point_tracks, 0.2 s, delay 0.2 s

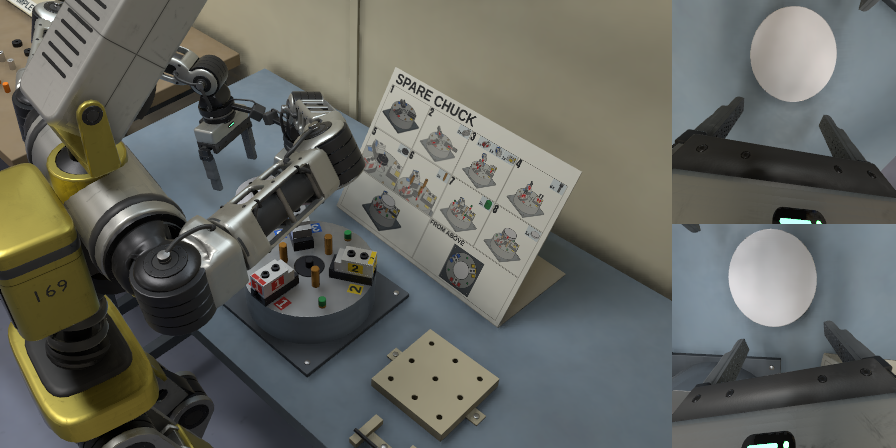R -81 -62 1505, -14 67 73, 51 -58 63, 106. L -205 -112 1556, 16 79 60, -51 58 -63, 106. Base. Camera 1032, -1 -74 -68
0: (299.9, 145.4, 1.417)
1: (275.6, 209.6, 1.465)
2: (310.6, 173.6, 1.544)
10: (218.8, 115.8, 1.484)
11: (214.4, 184.6, 1.516)
12: (251.5, 151.0, 1.595)
base: (0.000, 0.000, 0.000)

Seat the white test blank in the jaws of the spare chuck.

0: (299.5, 147.3, 1.419)
1: (275.3, 211.2, 1.468)
2: (310.3, 175.0, 1.547)
10: (219.6, 118.3, 1.486)
11: (215.4, 187.0, 1.518)
12: (252.3, 153.2, 1.598)
